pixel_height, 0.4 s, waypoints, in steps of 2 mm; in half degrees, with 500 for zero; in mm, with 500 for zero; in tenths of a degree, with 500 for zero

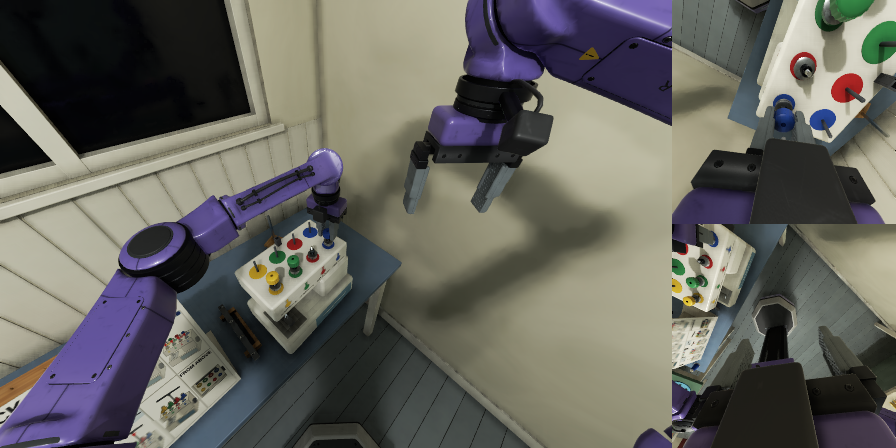R 160 199 261, 0 100 0, 100 0 3, 94. L -24 460 456, 0 100 0, -89 0 45, 27. Base. Camera 1466, 0 68 73, 100 0 0

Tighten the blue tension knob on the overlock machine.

R445200634 L327232502500596500473 B500500500
